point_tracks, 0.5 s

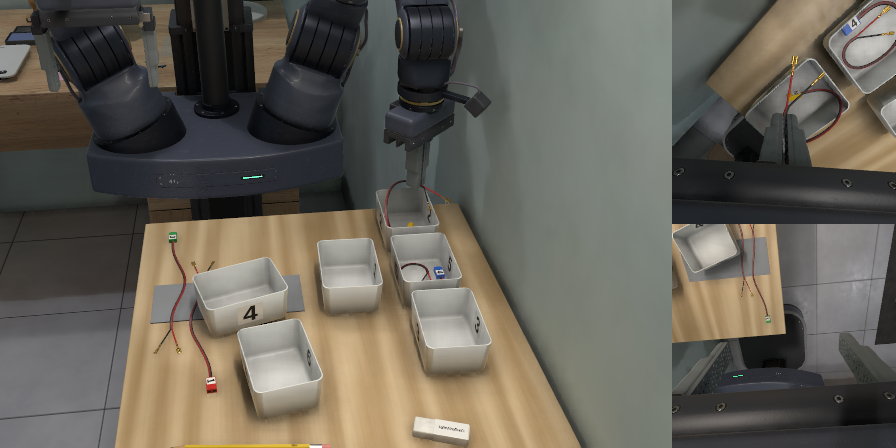R -290 -183 934, -1 83 56, -99 7 -11, 110. L 120 -70 1122, 0 83 56, -65 42 -63, 2. Camera 659, 1 -83 -55
0: (85.6, -20.4, 0.868)
1: (155.7, 74.4, 0.942)
2: (48.9, 79.2, 0.927)
10: (420.4, 103.1, 1.056)
11: (410.6, 179.5, 1.115)
12: (419.3, 173.8, 1.130)

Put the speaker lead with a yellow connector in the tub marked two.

0: (85.5, -20.4, 0.868)
1: (155.6, 74.4, 0.942)
2: (48.8, 79.2, 0.927)
10: (417.1, 124.3, 1.083)
11: (404.3, 196.0, 1.146)
12: (419.6, 194.0, 1.152)
